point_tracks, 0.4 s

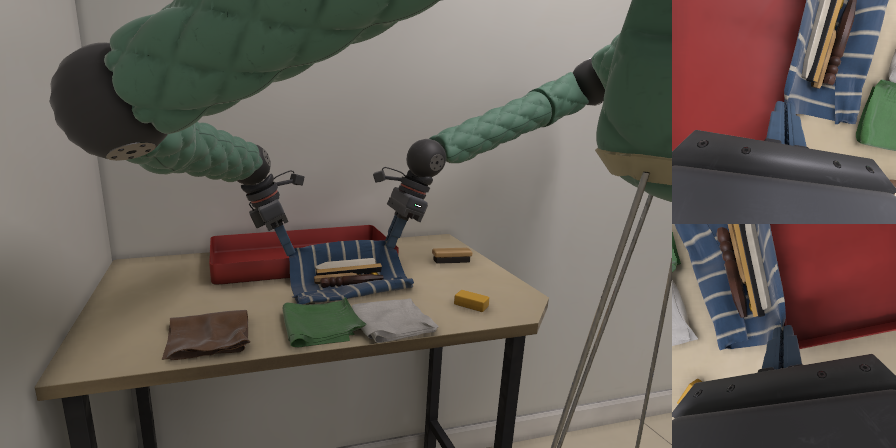R 128 42 1104, -36 91 18, -23 -28 93, 3. L -106 56 1058, 37 87 32, 24 25 -94, 2. Base. Camera 417, 0 -96 -28
0: (409.8, 193.4, 1.082)
1: (391.3, 242.2, 1.093)
2: (388.1, 239.2, 1.114)
10: (265.7, 200.4, 1.019)
11: (288.5, 249.2, 1.047)
12: (287.1, 246.3, 1.068)
base: (0.000, 0.000, 0.000)

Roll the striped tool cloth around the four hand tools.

0: (408.4, 192.7, 1.090)
1: (389.9, 240.9, 1.103)
2: (387.1, 238.3, 1.121)
10: (265.1, 199.3, 1.026)
11: (287.7, 247.6, 1.056)
12: (286.4, 245.0, 1.075)
